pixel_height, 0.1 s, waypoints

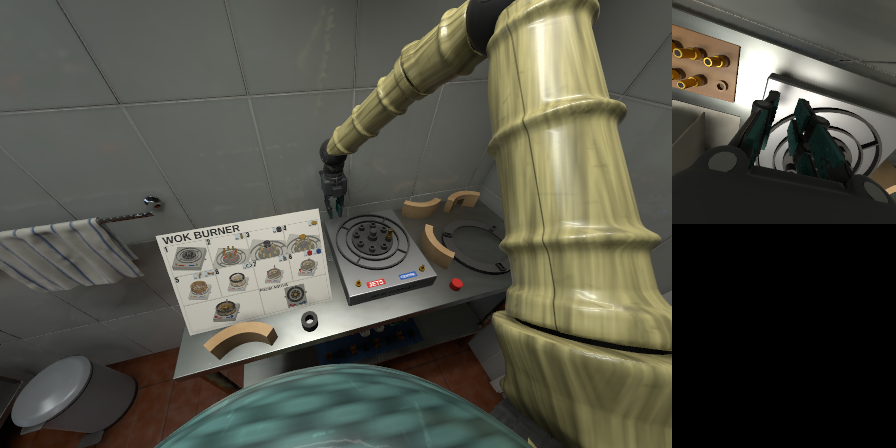R -7 549 651, 0 100 -1, 96 0 27, 23. Base. Camera 679, 0 69 72, 100 0 0

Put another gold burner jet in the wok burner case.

R318210124501502500500 B500500500
